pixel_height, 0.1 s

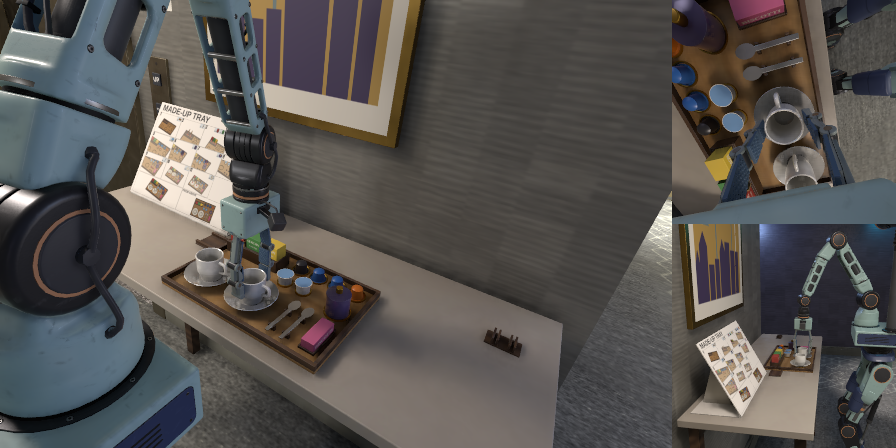R -123 459 608, 0 100 0, -52 0 -85, 64. Base. Camera 521, 5 46 89, 99 -10 0

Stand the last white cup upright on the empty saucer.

R251274072500500500500
